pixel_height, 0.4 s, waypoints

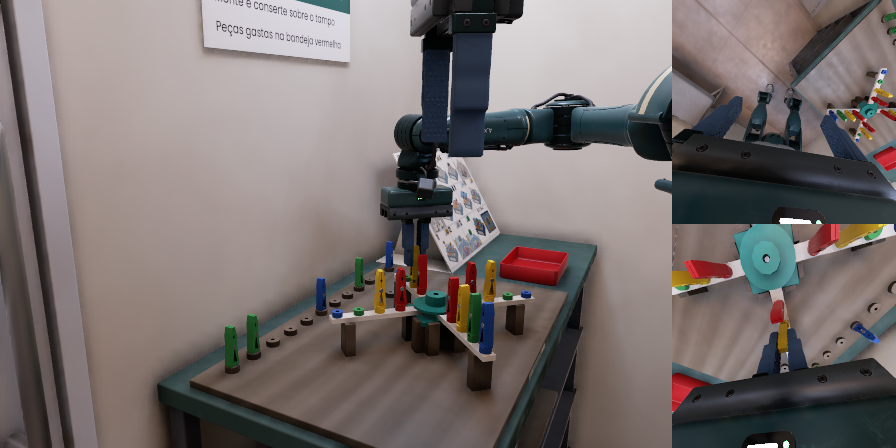R 132 263 862, 0 100 0, -97 0 -24, 11. L 83 24 397, 0 100 0, 1 0 100, 110. Base. Camera 387, 0 23 97, 100 1 0

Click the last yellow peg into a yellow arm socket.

R413265110500500500489 L446131362 B500500500
